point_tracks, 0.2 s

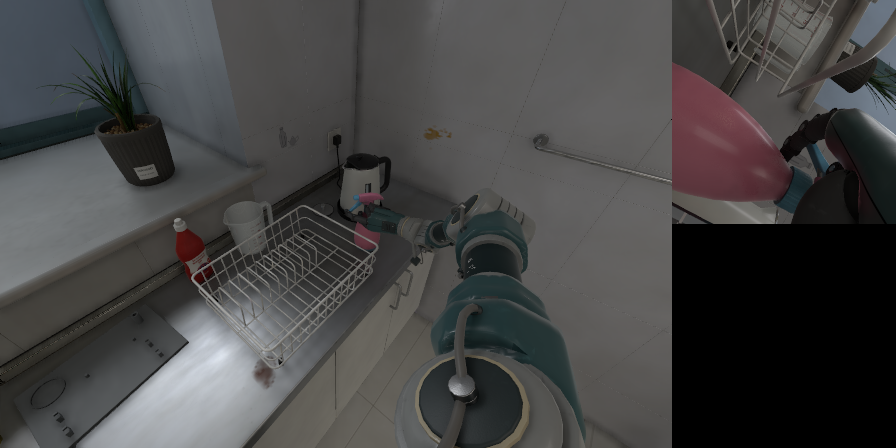R 113 -41 934, -20 -52 83, -98 12 -15, 80, tips 16 10 124, 21 81 126, 4 129 120, -10 40 66, -21 39 59. Base. Head -50 40. Camera 717, 0 -76 -65
0: (382.8, 230.4, 0.834)
1: (385.3, 208.2, 0.941)
2: (355.2, 211.9, 0.926)
3: (0.016, 0.010, 0.124)
4: (0.021, 0.081, 0.126)
5: (0.004, 0.129, 0.120)
6: (-0.010, 0.040, 0.066)
7: (-0.021, 0.039, 0.059)
base: (0.000, 0.000, 0.000)
head: (-0.874, 0.697)

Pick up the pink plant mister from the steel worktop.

0: (382.6, 230.2, 0.833)
1: (385.1, 208.1, 0.940)
2: (354.9, 211.7, 0.925)
3: (0.016, 0.009, 0.124)
4: (0.021, 0.080, 0.126)
